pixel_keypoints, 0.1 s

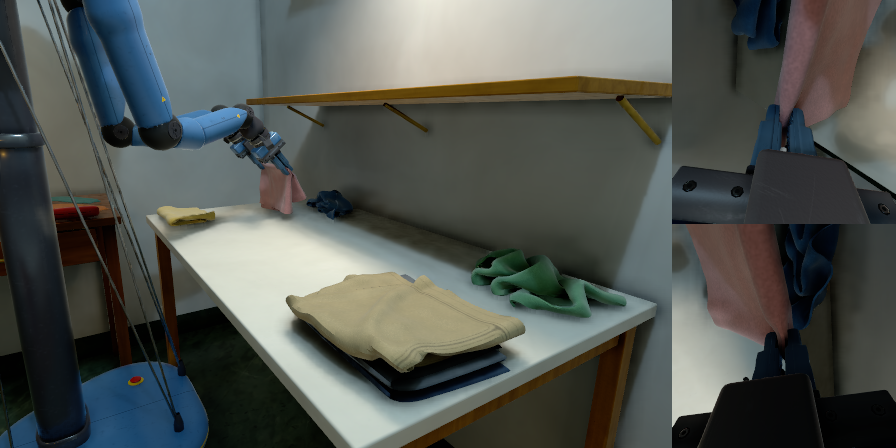R -162 -179 1424, 55 65 52, 65 -73 23, 9. L -267 -218 1583, 54 66 52, -65 72 -24, 10. Base. Camera 350, 0 -97 -25

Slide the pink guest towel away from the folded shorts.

R428378516449420517453414515 L406373515425412516429406514 B500500500
